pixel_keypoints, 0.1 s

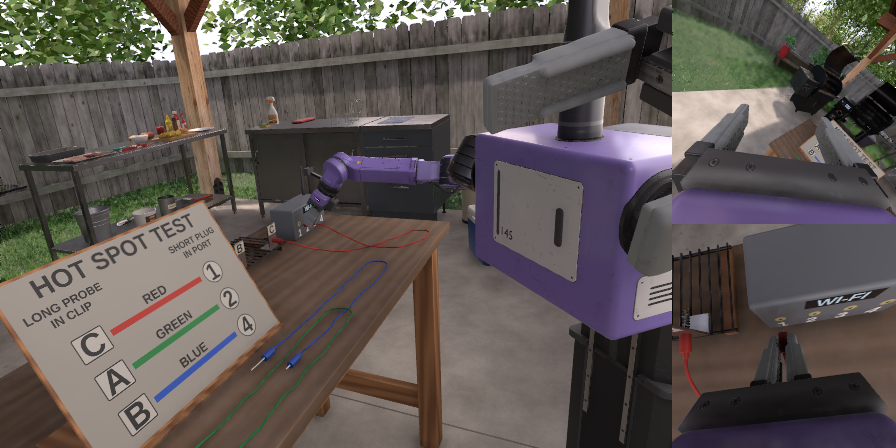R -81 -9 1469, -43 74 51, 43 -33 84, 12. L 100 -30 195, -94 34 -5, -26 -62 74, 94. Base. Camera 515, -9 -94 -32

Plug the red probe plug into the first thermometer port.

R488450501471496505474493498 L914256499 B500500500
